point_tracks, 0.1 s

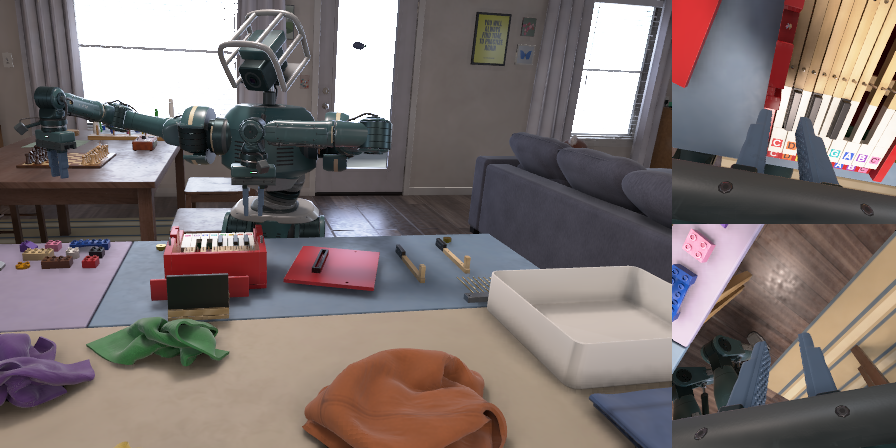R -789 -145 1458, -4 95 30, -88 -17 43, 28. L -216 -34 1330, -5 96 29, -98 1 -20, 24. Base. Camera 507, 4 -95 -30
0: (53.4, 129.8, 1.422)
1: (64.4, 173.2, 1.448)
2: (53.4, 171.0, 1.469)
10: (252.4, 164.4, 1.295)
11: (243.6, 210.0, 1.325)
12: (260.7, 209.9, 1.334)
base: (0.000, 0.000, 0.000)

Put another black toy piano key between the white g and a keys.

0: (53.5, 129.7, 1.422)
1: (64.4, 173.1, 1.448)
2: (53.4, 170.9, 1.469)
10: (277.1, 168.1, 1.303)
11: (268.1, 213.5, 1.332)
12: (285.0, 213.3, 1.341)
